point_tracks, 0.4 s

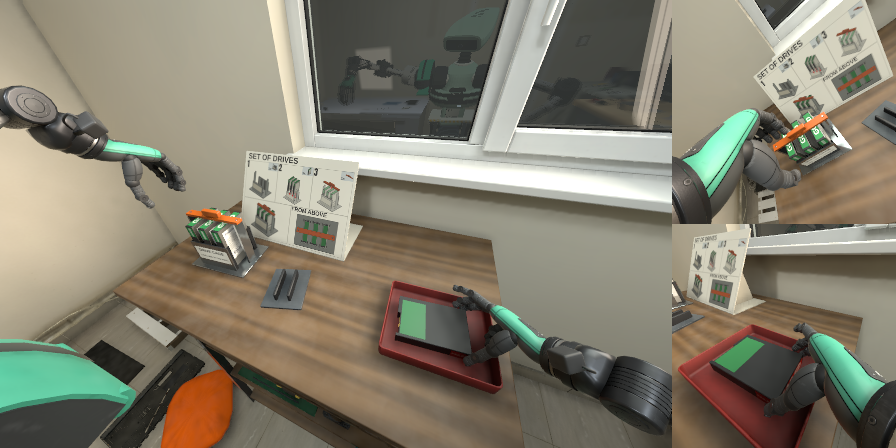R 266 229 471, -56 52 64, 11 -73 68, 96, tips 14 -4 125, 26 139 101, 4 114 124, -14 109 121, -11 26 87. L -389 -69 509, 7 80 60, -32 59 -74, 60, tips 15 -9 124, 21 -84 125, 4 -85 125, -13 -85 122, -28 -87 109. Base. Head 22 28. Camera 514, -6 -80 -60
0: (524.9, 318.0, 0.393)
1: (470.1, 364.0, 0.431)
2: (454.6, 305.2, 0.510)
3: (0.014, -0.004, 0.125)
4: (0.026, 0.139, 0.101)
5: (0.004, 0.114, 0.124)
6: (-0.014, 0.109, 0.121)
7: (-0.011, 0.026, 0.087)
10: (131.2, 138.8, 0.437)
11: (147.2, 201.9, 0.479)
12: (178.7, 184.6, 0.539)
13: (0.015, -0.009, 0.124)
14: (0.021, -0.084, 0.125)
15: (0.004, -0.085, 0.125)
16: (-0.013, -0.085, 0.122)
17: (-0.028, -0.087, 0.109)
base: (0.000, 0.000, 0.000)
head: (0.384, 0.489)

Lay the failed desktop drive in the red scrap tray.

0: (530.7, 307.7, 0.376)
1: (475.1, 357.6, 0.414)
2: (458.3, 298.2, 0.494)
3: (0.015, -0.023, 0.117)
4: (0.022, 0.131, 0.106)
5: (0.004, 0.116, 0.120)
6: (-0.013, 0.116, 0.117)
7: (-0.025, 0.079, 0.108)
10: (131.3, 138.6, 0.437)
11: (147.2, 201.8, 0.479)
12: (178.8, 184.5, 0.538)
